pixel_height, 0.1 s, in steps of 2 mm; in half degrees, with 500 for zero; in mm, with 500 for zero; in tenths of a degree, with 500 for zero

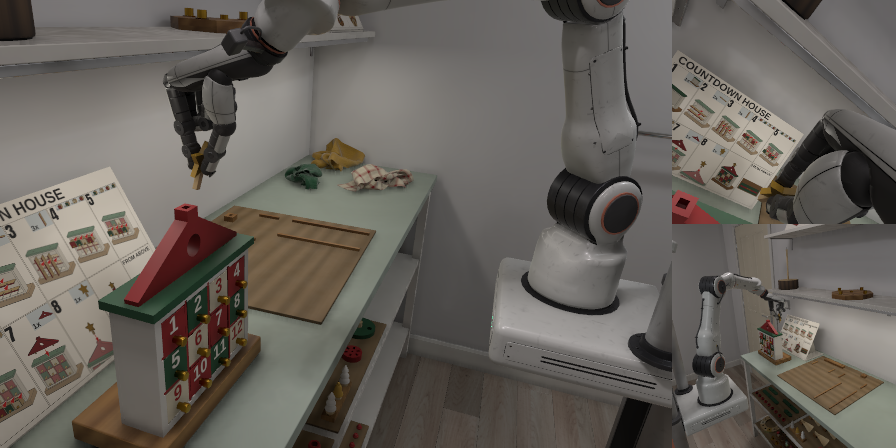R -190 217 747, -10 99 11, -88 -14 45, 0, tips 21 49 177, 24 73 178, 9 64 89, -14 61 79, -31 59 72. Base. Camera 1427, 3 38 92, 100 -7 0

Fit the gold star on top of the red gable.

R192154615498501501500t504515496i501490497m500499500r500500500l501500501 B500500500
